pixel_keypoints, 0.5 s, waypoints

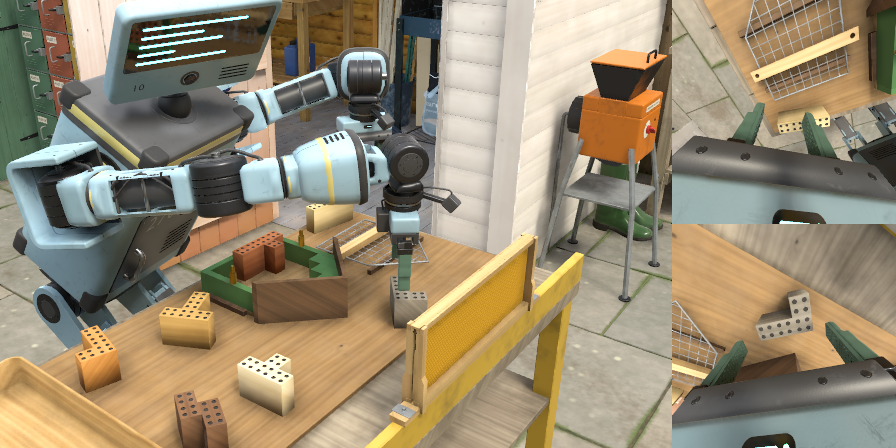R 116 77 1350, 1 90 43, 2 43 -90, 110. L 61 -119 1651, 1 91 43, -96 13 -26, 53. Base. Camera 754, -1 -91 -42

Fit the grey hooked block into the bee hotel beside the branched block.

R564493509559557508566609509 L527340500 B500500500
